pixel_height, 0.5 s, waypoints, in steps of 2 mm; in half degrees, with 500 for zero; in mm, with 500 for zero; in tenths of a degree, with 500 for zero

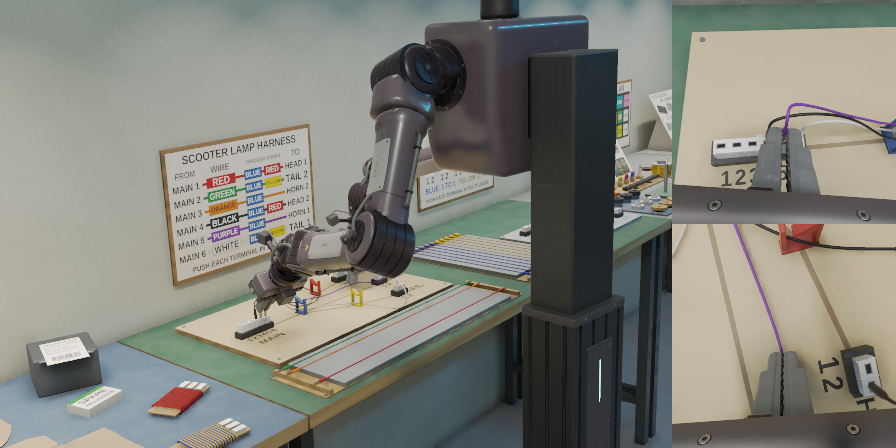R 7 630 1970, -20 96 -17, -62 0 78, 1. L -190 591 1696, -44 71 56, 79 0 62, 4. Base. Camera 1442, -1 24 97, 100 5 0

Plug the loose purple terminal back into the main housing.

R351278406500500500499 L262308421500500500496 B500500500
